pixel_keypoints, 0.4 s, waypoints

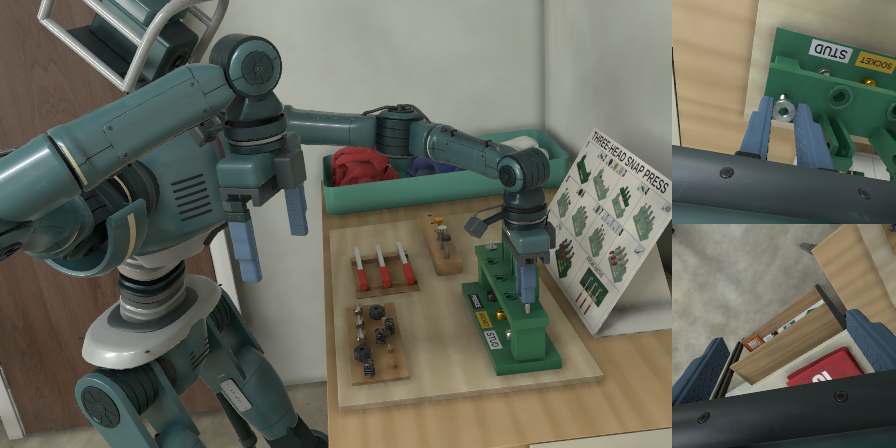R -69 26 800, 12 91 39, 38 -40 83, 110. L 311 109 1139, 12 92 38, -3 -38 92, 21. Base. Camera 735, -12 -91 -39

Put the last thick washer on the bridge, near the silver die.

R423383499 L687506503685597501691613505 B500501500
